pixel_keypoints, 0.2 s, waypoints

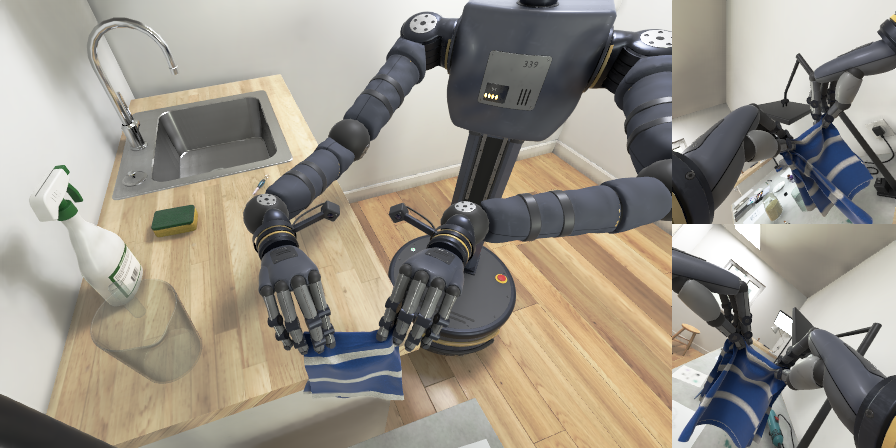R -17 146 431, 33 94 -12, 18 -19 -97, 0, tips 15 41 125, 22 52 126, 7 52 126, -12 46 121, -28 49 110. L 71 138 432, -45 88 -11, 33 28 90, 0, tips 21 -46 125, 22 -57 128, 4 -43 123, -12 -47 121, -28 -49 109. Camera 1482, -5 -70 -71

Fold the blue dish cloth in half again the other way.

R456536500t506542475i496475487m498488494r500501500l500500500 L593534500t496478491i498521492m500500500r500500500l500499500
